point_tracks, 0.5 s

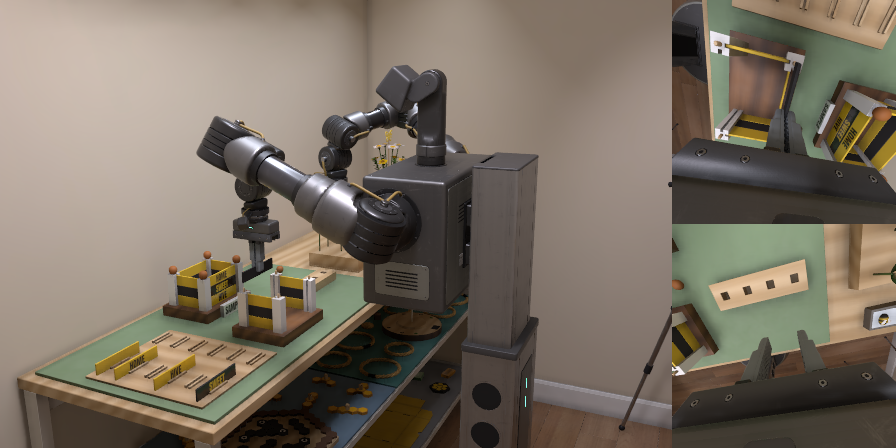R 1 13 2074, 2 97 25, 46 -23 86, 37. L -198 107 1808, 2 97 25, -89 -10 45, 3. Base. Camera 727, -2 -97 -25
0: (334.7, 187.1, 2.044)
1: (330.8, 230.0, 2.050)
2: (339.9, 225.3, 2.099)
10: (254.6, 219.1, 1.778)
11: (252.9, 264.6, 1.813)
12: (260.5, 265.7, 1.803)
base: (0.000, 0.000, 0.000)

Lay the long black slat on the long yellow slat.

0: (334.7, 187.2, 2.043)
1: (330.8, 230.0, 2.049)
2: (339.8, 225.3, 2.099)
10: (257.1, 221.2, 1.787)
11: (255.9, 266.4, 1.822)
12: (262.5, 267.4, 1.813)
